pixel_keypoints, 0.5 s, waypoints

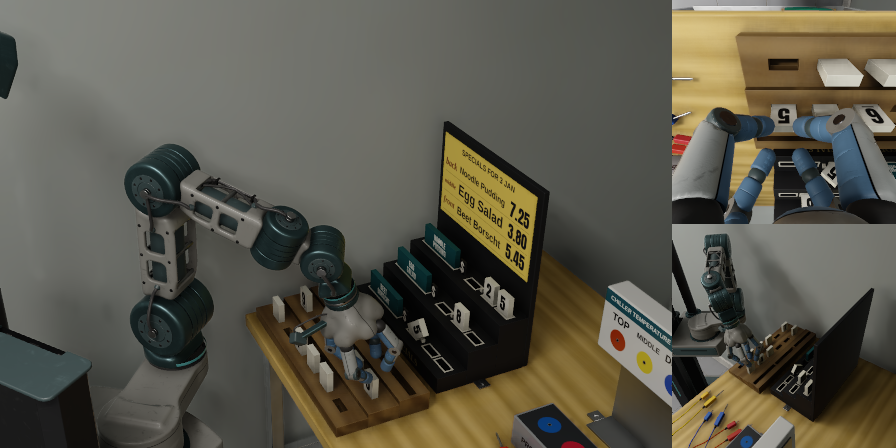R 60 243 1613, 31 75 59, 31 -66 68, 36, tips 0 -28 157, 27 0 157, 0 27 157, -27 0 157. Base. Camera 1101, 0 -87 -49

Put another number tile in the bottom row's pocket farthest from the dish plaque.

R513657510529741511537710507t500503500i497500500m500496500r503500500 B500500500
